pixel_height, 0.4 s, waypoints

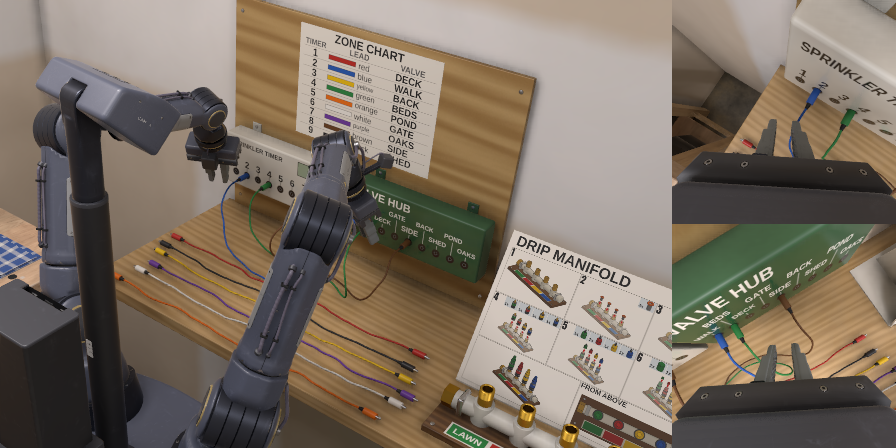R 129 859 1397, 38 90 21, 47 0 -88, 21. L -203 875 1634, 6 91 42, 99 0 -14, 21. Base. Camera 1026, 4 52 86, 100 -7 0

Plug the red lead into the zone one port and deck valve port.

R400277141500552501500 L191196111500447501500 B500500500
